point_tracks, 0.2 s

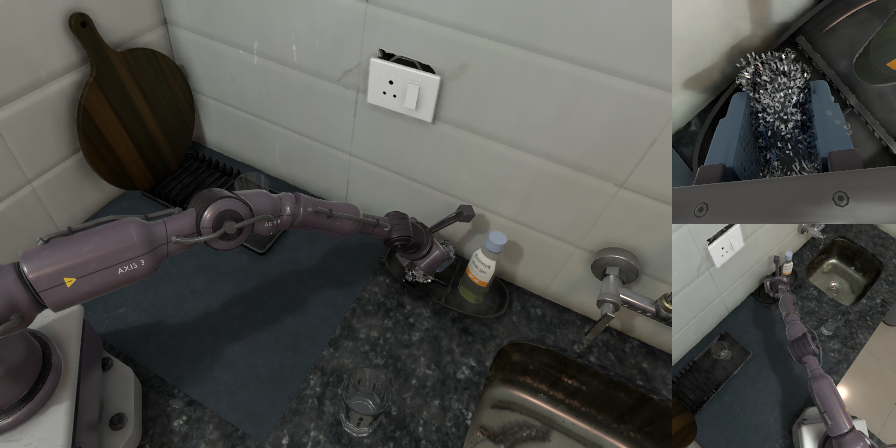R 199 61 895, 55 28 79, 47 68 -56, 34. Camera 749, 6 -66 -75
0: (410.9, 238.7, 0.800)
1: (428.0, 244.3, 0.910)
2: (444.4, 264.1, 0.880)

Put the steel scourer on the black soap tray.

0: (410.0, 240.8, 0.811)
1: (427.1, 246.2, 0.921)
2: (443.0, 265.5, 0.891)
